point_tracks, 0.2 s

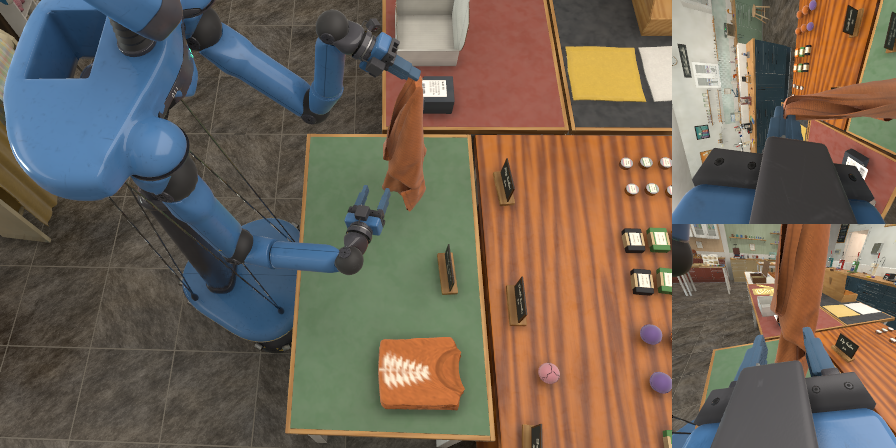R 111 -86 1517, 35 -81 48, 91 17 -38, 53. L 184 -354 1309, 87 42 28, -41 26 87, 4. Base. Camera 1699, -5 -43 -90
0: (361.1, 226.9, 1.459)
1: (363.0, 189.9, 1.531)
2: (387.7, 193.7, 1.503)
10: (369.6, 49.2, 1.276)
11: (409.7, 77.0, 1.320)
12: (415.0, 72.0, 1.299)
base: (0.000, 0.000, 0.000)

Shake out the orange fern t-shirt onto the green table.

0: (363.8, 223.8, 1.467)
1: (364.3, 185.5, 1.532)
2: (389.4, 190.3, 1.511)
10: (369.6, 49.2, 1.276)
11: (409.4, 77.2, 1.321)
12: (415.2, 71.7, 1.298)
